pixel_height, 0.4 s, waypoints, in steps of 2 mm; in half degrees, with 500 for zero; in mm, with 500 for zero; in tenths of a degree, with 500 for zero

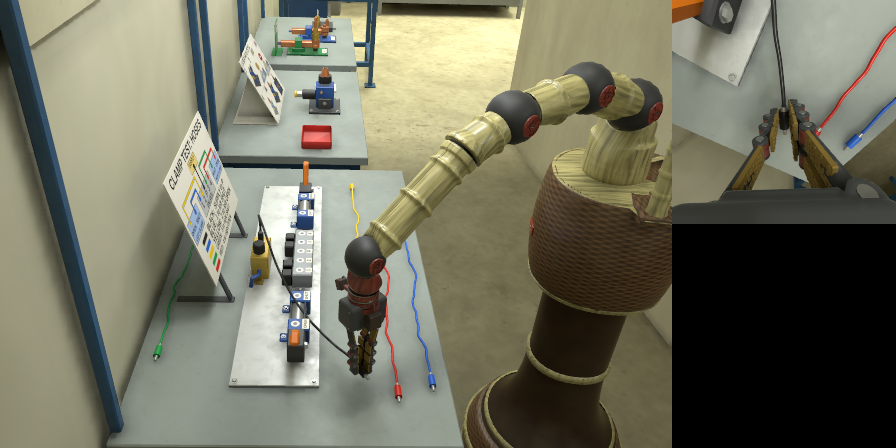R 76 966 940, 0 100 -5, 83 3 56, 14. Base. Camera 1880, 1 54 84, 100 -3 0

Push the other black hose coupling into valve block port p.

R355325485529486537486
